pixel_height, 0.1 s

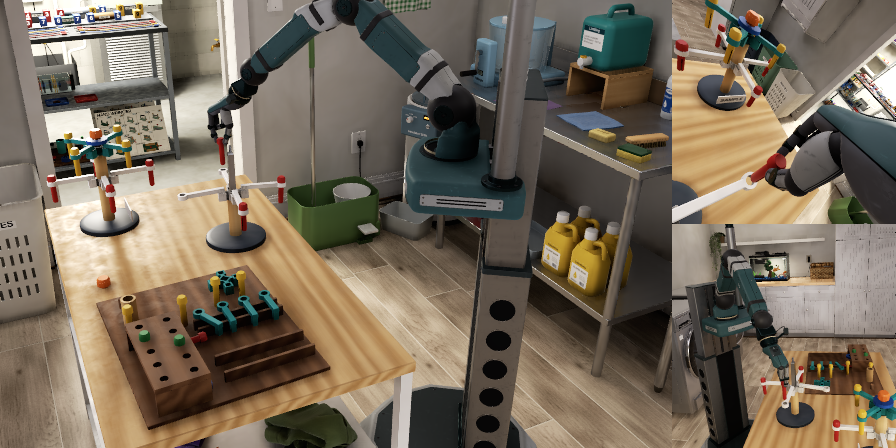R -327 727 1939, -4 100 -8, -82 1 57, 9, tips 15 30 124, 15 64 125, 6 45 63. Base. Camera 978, 0 46 89, 100 0 0

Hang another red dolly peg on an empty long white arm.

R220139249501500500491t500507499i501494499 B500500500
